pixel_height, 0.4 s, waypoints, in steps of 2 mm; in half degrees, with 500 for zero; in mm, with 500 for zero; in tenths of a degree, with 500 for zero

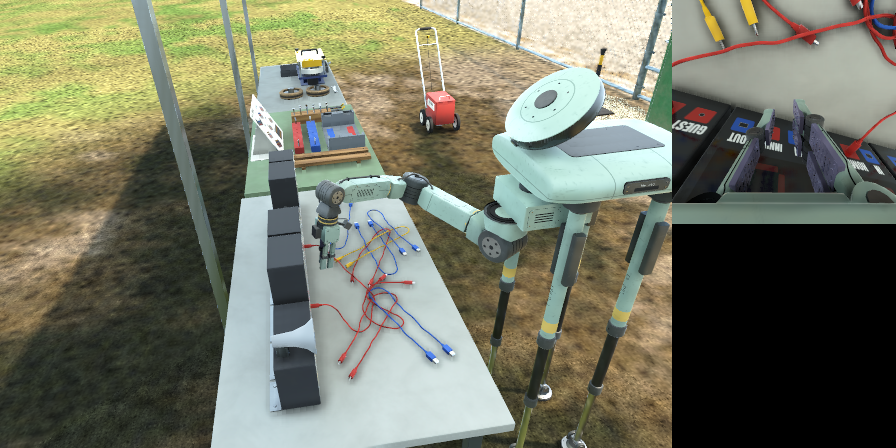R -102 893 1199, -15 99 -7, 43 0 -90, 23. Base. Camera 1808, -4 53 85, 100 7 0

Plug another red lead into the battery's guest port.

R334292458500469498500 B500500500
